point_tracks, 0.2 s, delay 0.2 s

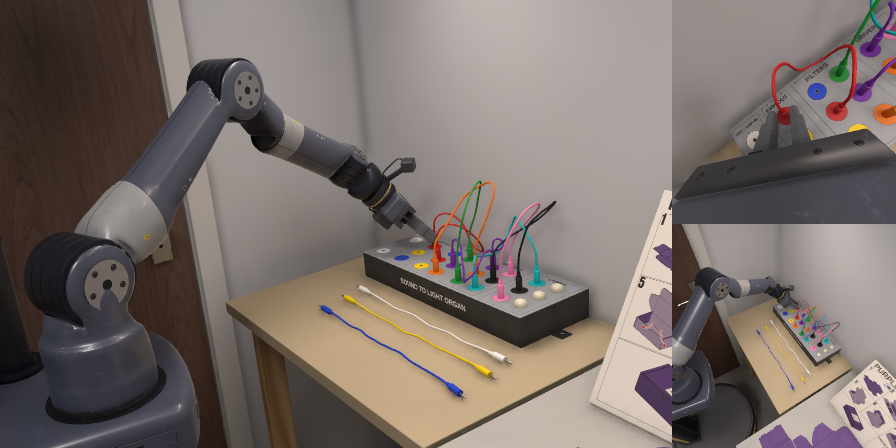R 187 21 1436, 75 59 28, 13 29 -95, 19. Base. Camera 554, -11 -95 -30
0: (384.0, 197.3, 1.402)
1: (425.3, 230.4, 1.455)
2: (430.2, 236.2, 1.418)
base: (0.000, 0.000, 0.000)

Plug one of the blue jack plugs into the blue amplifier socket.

0: (367.2, 178.0, 1.370)
1: (405.5, 216.6, 1.426)
2: (408.6, 223.8, 1.390)
